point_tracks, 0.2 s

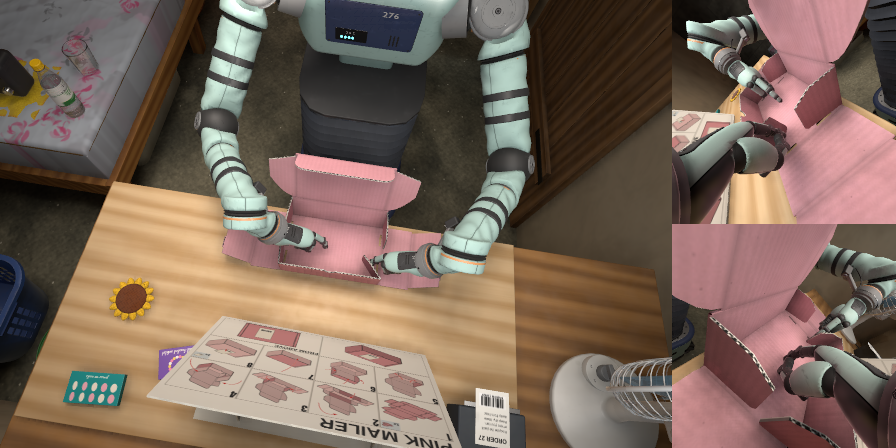R -78 51 877, -8 38 92, 99 17 1, 0, tips 28 66 79, 24 93 101, 4 34 54. L 124 100 850, 1 40 92, 100 6 -4, 0, tips 27 -66 79, 25 -91 103, 4 -33 53. Base. Camera 1600, 5 -39 -92
0: (299.4, 225.4, 0.766)
1: (295.1, 245.2, 0.877)
2: (304.1, 246.8, 0.877)
3: (0.028, 0.066, 0.079)
4: (0.024, 0.093, 0.101)
5: (0.004, 0.034, 0.054)
10: (401.2, 251.2, 0.740)
11: (397.9, 270.1, 0.850)
12: (388.5, 269.5, 0.851)
13: (0.027, -0.066, 0.079)
14: (0.025, -0.091, 0.103)
15: (0.004, -0.033, 0.053)
base: (0.000, 0.000, 0.000)

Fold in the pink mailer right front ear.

0: (301.5, 227.3, 0.775)
1: (294.8, 246.4, 0.884)
2: (303.6, 248.0, 0.885)
3: (0.027, 0.066, 0.079)
4: (0.024, 0.087, 0.103)
10: (391.3, 255.9, 0.740)
11: (389.0, 273.7, 0.850)
12: (379.6, 274.1, 0.850)
13: (0.028, -0.066, 0.080)
14: (0.024, -0.090, 0.103)
